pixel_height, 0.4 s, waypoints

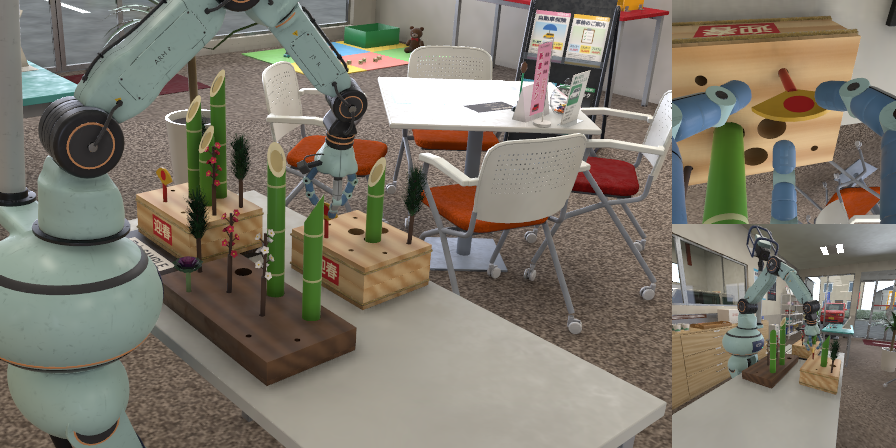R 11 673 1691, -10 98 18, -16 -20 97, 49, tips 0 -33 146, 28 16 146, -28 16 146. Base. Camera 862, 1 39 92, 100 -4 0

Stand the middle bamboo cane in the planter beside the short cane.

R317157310524540520506t500497500i504502500m498501500
